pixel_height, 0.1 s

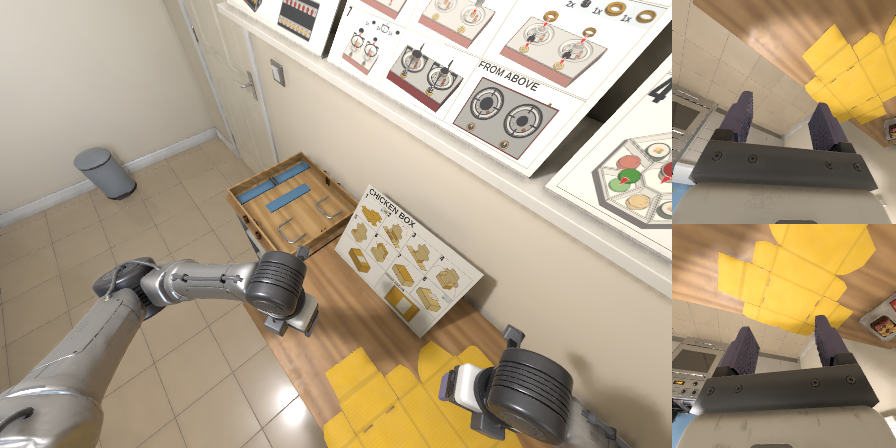R 226 543 20, 0 100 0, 92 0 -40, 70. L -86 543 156, 0 100 0, 92 0 -40, 70. Base. Head 24 55. Camera 901, 0 82 58, 100 0 0

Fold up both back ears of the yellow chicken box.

R468398358 L292317359500500500500 B495491441
